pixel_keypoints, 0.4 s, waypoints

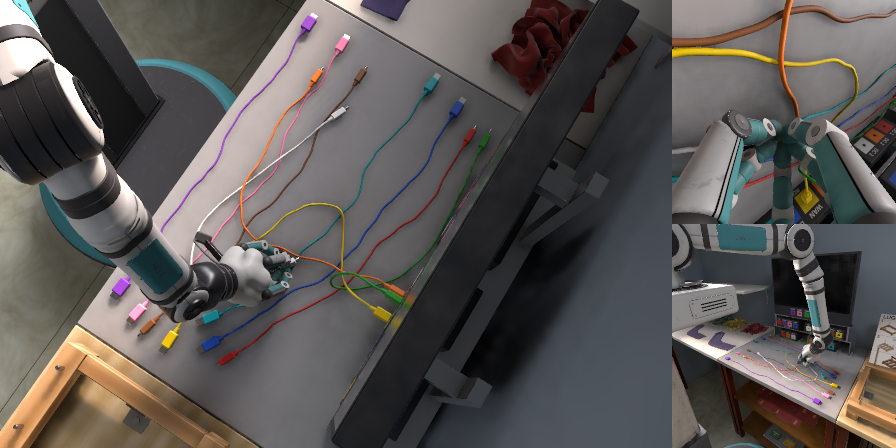R -99 77 1264, 54 -10 84, 84 11 -53, 6, tips 0 -17 145, 8 -5 145, 5 7 145, -6 6 145, -14 -4 145. Base. Camera 1274, 1 -22 -98

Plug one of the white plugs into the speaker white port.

R401579500441561499449564502t500506497i491505494m492491493r508491493l511503494 B500500500
